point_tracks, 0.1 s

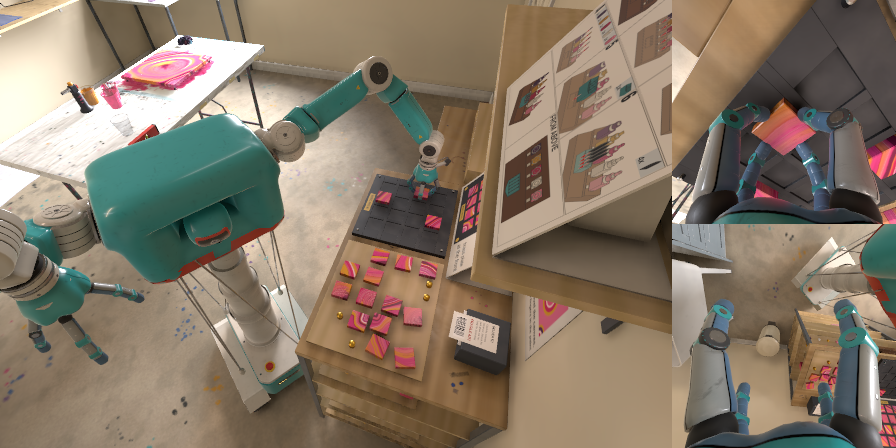R -400 159 558, 5 64 77, 83 -46 33, 126, tips 0 -73 123, 72 0 123, 0 72 123, -72 0 123. L 319 -121 1260, 5 64 77, 94 23 -25, 45, tips 0 29 123, 29 0 123, 0 -30 123, -29 0 123. Base. Camera 1781, -4 -64 -76
0: (39.4, 283.5, 0.466)
1: (42.5, 345.5, 0.535)
2: (137.0, 296.4, 0.582)
3: (0.000, -0.073, 0.123)
4: (0.072, 0.000, 0.123)
5: (0.000, 0.072, 0.123)
6: (-0.072, 0.000, 0.123)
10: (426.2, 165.6, 1.167)
11: (429.9, 192.3, 1.251)
12: (412.3, 188.6, 1.268)
13: (0.000, 0.029, 0.123)
14: (0.029, 0.000, 0.123)
15: (0.000, -0.030, 0.123)
16: (-0.029, 0.000, 0.123)
base: (0.000, 0.000, 0.000)

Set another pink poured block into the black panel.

0: (39.4, 283.7, 0.466)
1: (42.6, 345.6, 0.534)
2: (137.1, 296.6, 0.582)
10: (426.2, 165.7, 1.167)
11: (428.0, 192.0, 1.253)
12: (414.1, 189.1, 1.266)
13: (0.000, 0.028, 0.123)
14: (0.028, 0.000, 0.123)
15: (0.000, -0.029, 0.123)
16: (-0.028, 0.000, 0.123)
